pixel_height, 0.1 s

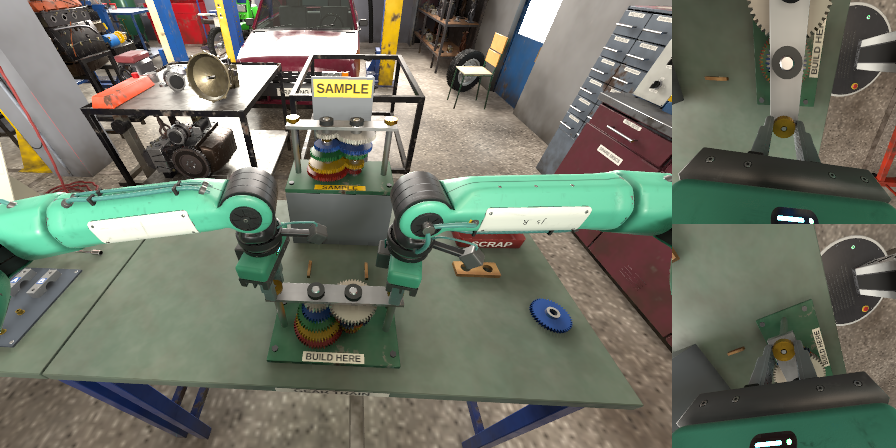R 112 441 288, 0 100 1, -23 1 -97, 28. L -118 442 298, 0 100 0, -18 0 -98, 29. Base. Camera 608, 0 68 73, 100 0 0

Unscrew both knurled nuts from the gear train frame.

R395289171500500500510 L273284170500500500514
